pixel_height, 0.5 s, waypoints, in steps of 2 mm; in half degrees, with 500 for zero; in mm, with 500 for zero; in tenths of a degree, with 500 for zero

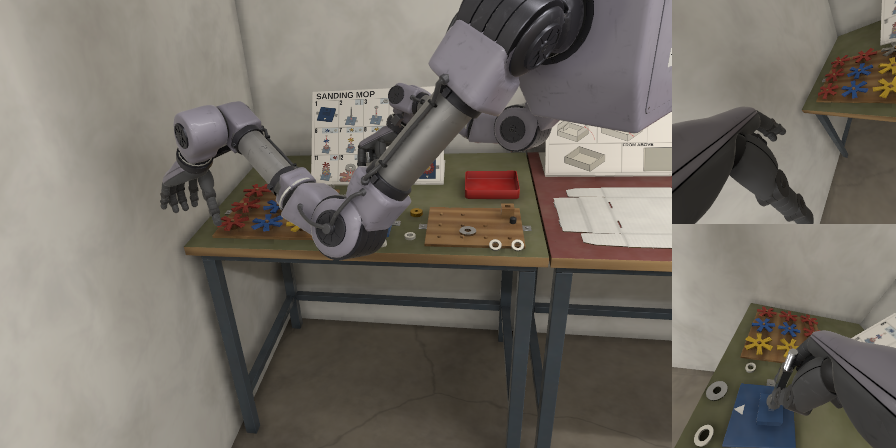R 34 575 1313, -15 93 -33, -87 4 50, 0, tips 16 37 124, 21 58 126, 5 45 63, -12 43 55, -28 40 51. L -317 468 974, 0 100 0, 65 0 -76, 96, tips 15 12 123, 26 -105 124, 5 -106 125, -16 -106 122, -40 -102 103. Base. Camera 1494, -5 47 88, 100 10 0

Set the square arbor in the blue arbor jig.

R370179455500500500500t503512496i499486495m500500500r500500500l500500500 L201210513 B500500500
